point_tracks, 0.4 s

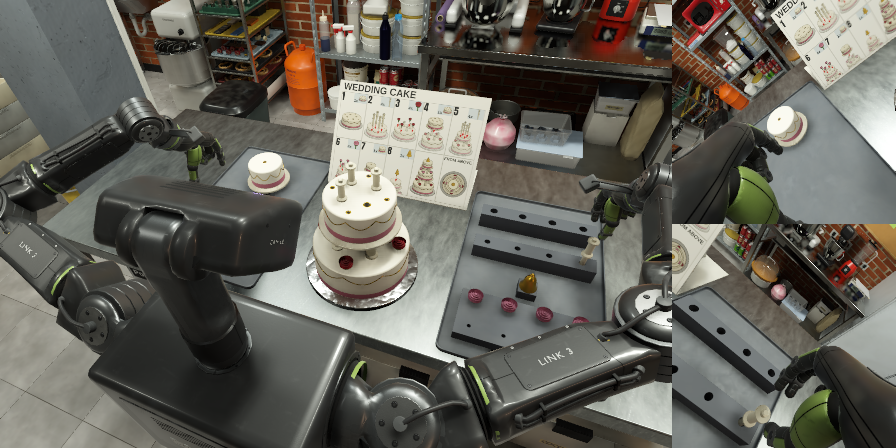R 555 3 879, 7 70 71, 29 -69 66, 35, tips 15 22 124, 24 72 125, 6 72 125, -10 40 66, -21 39 59. L -291 -117 973, 7 71 70, -38 66 -64, 57, tips 15 2 124, 15 -96 126, 6 -44 74, -10 -40 66, -22 -39 59. Base. Camera 826, -7 -71 -70
0: (624.3, 180.0, 0.794)
1: (602.3, 233.9, 0.861)
2: (599.0, 215.5, 0.897)
3: (0.015, 0.022, 0.124)
4: (0.024, 0.072, 0.125)
5: (0.006, 0.072, 0.125)
6: (-0.010, 0.040, 0.066)
7: (-0.021, 0.039, 0.059)
10: (193.1, 126.8, 0.889)
11: (199.1, 182.2, 0.948)
12: (218.2, 162.6, 0.997)
13: (0.015, 0.002, 0.124)
14: (0.015, -0.096, 0.126)
15: (0.006, -0.044, 0.074)
16: (-0.010, -0.040, 0.066)
17: (-0.022, -0.039, 0.059)
base: (0.000, 0.000, 0.000)

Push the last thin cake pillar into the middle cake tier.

0: (614.7, 198.8, 0.827)
1: (594.0, 248.1, 0.896)
2: (591.5, 232.8, 0.927)
3: (0.015, 0.027, 0.124)
4: (0.024, 0.068, 0.125)
5: (0.006, 0.067, 0.125)
10: (193.1, 126.8, 0.889)
11: (199.1, 182.2, 0.948)
12: (218.3, 162.6, 0.997)
13: (0.016, 0.002, 0.124)
17: (-0.021, -0.039, 0.059)
